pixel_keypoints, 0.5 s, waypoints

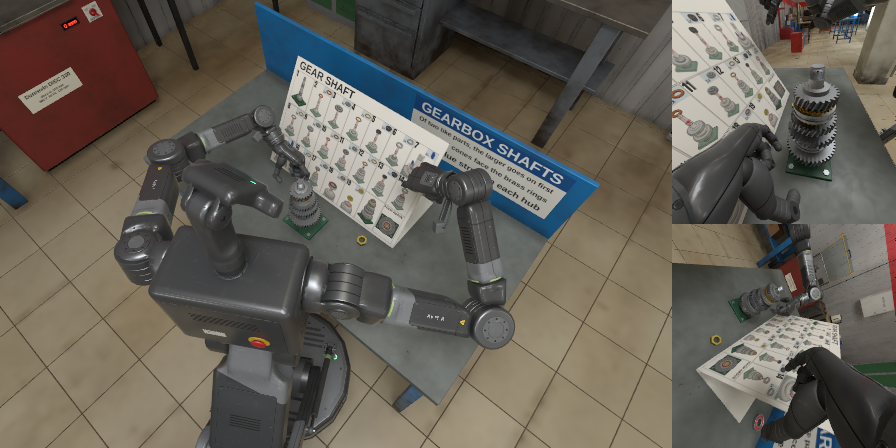R 228 -83 1053, 22 14 96, -86 -44 26, 57, tips 15 -2 125, 15 96 126, 7 44 74, -10 40 66, -21 39 59. L -146 -132 1294, -9 87 49, -98 -16 11, 39, tips 16 -10 115, 15 -84 116, 6 -44 74, -10 -40 66, -22 -39 60. Base. Camera 1924, -1 -51 -86

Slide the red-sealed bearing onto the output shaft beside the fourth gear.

R608445515618469515594453512t500506501i500494500m500499500r500500500l500500500 L456385500445436500464440499t500500500i500500500m499501500r500500500l500500500 B500500500
